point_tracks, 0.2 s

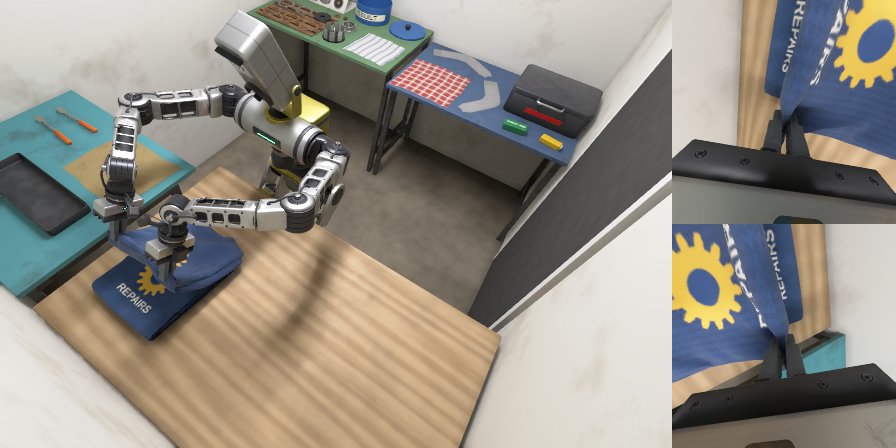R -621 32 1017, -34 82 46, -47 28 -84, 8. L -453 136 956, -34 82 47, 47 -28 84, 8. Base. Camera 1841, 8 -59 -80
0: (118.8, 198.4, 0.961)
1: (121.1, 232.8, 1.028)
2: (111.6, 235.8, 1.005)
10: (170.9, 238.3, 0.900)
11: (169.7, 272.0, 0.968)
12: (160.7, 276.1, 0.945)
base: (0.000, 0.000, 0.000)

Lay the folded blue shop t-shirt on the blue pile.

0: (116.4, 203.1, 0.964)
1: (118.8, 237.2, 1.031)
2: (110.0, 240.0, 1.010)
10: (168.2, 243.3, 0.903)
11: (167.4, 276.5, 0.971)
12: (159.1, 280.5, 0.950)
